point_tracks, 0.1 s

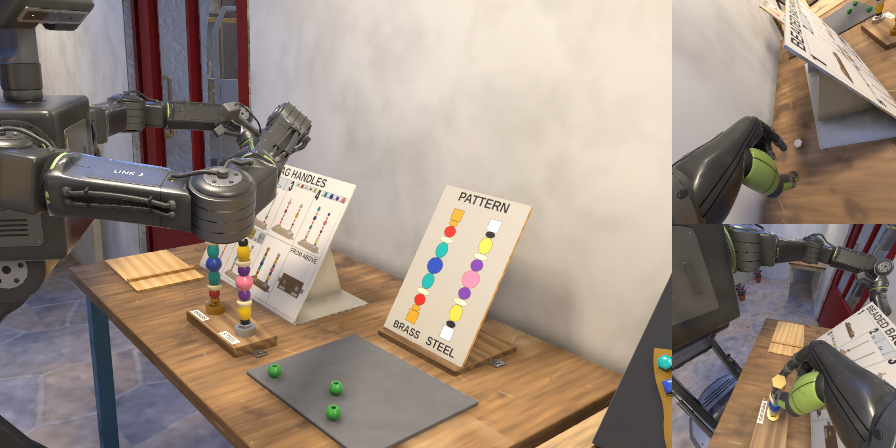R -229 -31 1234, -45 89 2, -46 -25 85, 7, tips 16 32 124, 16 64 125, 6 45 63, -10 43 56, -22 42 51. L -191 -73 1735, -5 98 20, -84 -15 51, 20, tips 15 -23 124, 15 -72 125, 6 -43 74, -10 -40 67, -22 -39 60. Base. Camera 547, 2 -96 -27
0: (242.0, 149.5, 1.232)
1: (216.0, 208.1, 1.222)
2: (211.6, 204.8, 1.246)
3: (0.016, 0.032, 0.124)
4: (0.016, 0.064, 0.125)
5: (0.006, 0.045, 0.063)
6: (-0.010, 0.043, 0.056)
7: (-0.022, 0.042, 0.051)
10: (264.6, 150.5, 1.711)
11: (257.3, 194.7, 1.746)
12: (269.1, 196.7, 1.725)
13: (0.015, -0.023, 0.124)
14: (0.015, -0.072, 0.125)
15: (0.006, -0.043, 0.074)
16: (-0.010, -0.040, 0.067)
17: (-0.022, -0.039, 0.060)
base: (0.000, 0.000, 0.000)

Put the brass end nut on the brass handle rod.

0: (241.7, 152.5, 1.235)
1: (215.1, 210.5, 1.229)
2: (212.0, 208.1, 1.246)
3: (0.017, 0.044, 0.120)
4: (0.017, 0.051, 0.121)
6: (-0.011, 0.043, 0.056)
7: (-0.021, 0.041, 0.051)
10: (264.7, 150.6, 1.711)
11: (257.5, 194.8, 1.746)
12: (269.1, 196.7, 1.725)
13: (0.015, -0.024, 0.124)
14: (0.015, -0.071, 0.125)
16: (-0.010, -0.041, 0.066)
17: (-0.021, -0.040, 0.060)
